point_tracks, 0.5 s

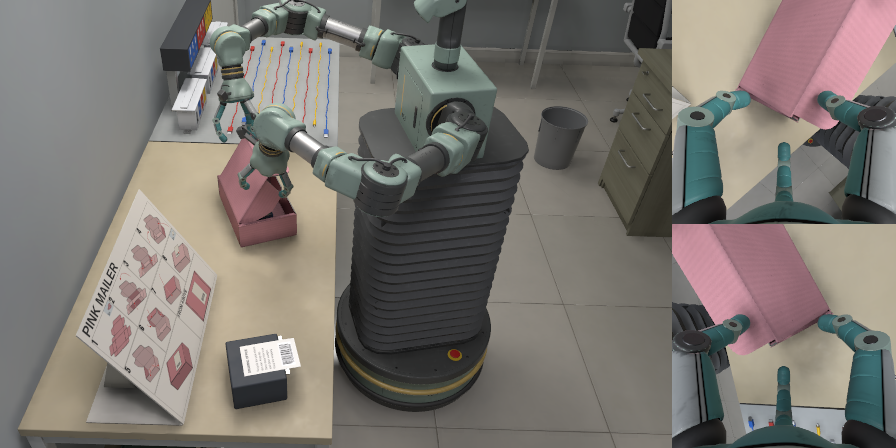R -255 -246 1710, 12 95 28, -72 -11 68, 86, tips 0 -51 147, 44 25 147, -44 25 146. L -172 -108 1546, -17 44 88, 15 -87 47, 85, tips 0 50 146, 44 -25 147, -44 -25 146. Base. Camera 1105, 3 -77 -64
0: (234.3, 88.8, 1.676)
1: (254.0, 133.3, 1.674)
2: (229.9, 133.1, 1.746)
3: (0.000, -0.051, 0.147)
4: (0.044, 0.025, 0.147)
5: (-0.044, 0.025, 0.146)
10: (269.6, 153.0, 1.440)
11: (269.8, 161.8, 1.571)
12: (261.2, 197.3, 1.521)
13: (0.000, 0.050, 0.146)
14: (0.044, -0.025, 0.147)
15: (-0.044, -0.025, 0.146)
base: (0.000, 0.000, 0.000)

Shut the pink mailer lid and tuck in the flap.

0: (259.8, 65.4, 1.604)
1: (258.4, 118.4, 1.588)
2: (260.5, 104.9, 1.718)
3: (0.000, -0.071, 0.147)
4: (0.060, 0.035, 0.147)
5: (-0.060, 0.035, 0.147)
10: (310.5, 164.1, 1.354)
11: (288.7, 182.8, 1.460)
12: (299.5, 205.8, 1.437)
13: (0.000, 0.031, 0.146)
14: (0.028, -0.016, 0.147)
15: (-0.028, -0.016, 0.146)
